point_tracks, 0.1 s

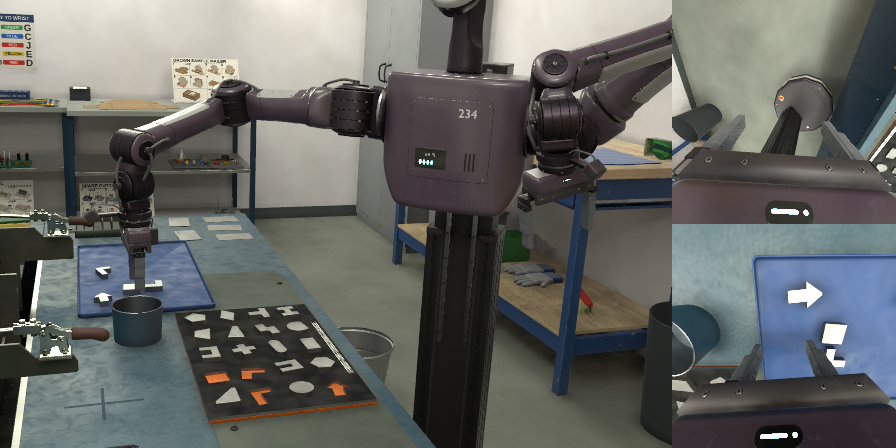R -425 118 1656, -3 97 26, -39 -25 89, 63. L 385 13 1345, 13 89 45, -93 27 -26, 110. Base. Camera 621, 4 -97 -26
0: (134.2, 223.8, 1.625)
1: (139.2, 284.3, 1.619)
2: (133.1, 272.1, 1.693)
10: (556.9, 166.8, 1.292)
11: (524.5, 240.5, 1.328)
12: (588.4, 220.4, 1.362)
base: (0.000, 0.000, 0.000)

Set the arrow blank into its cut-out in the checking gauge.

0: (111.1, 224.5, 1.631)
1: (115.7, 284.7, 1.626)
2: (110.5, 272.4, 1.699)
10: (556.9, 166.8, 1.291)
11: (524.6, 240.6, 1.328)
12: (588.4, 220.4, 1.362)
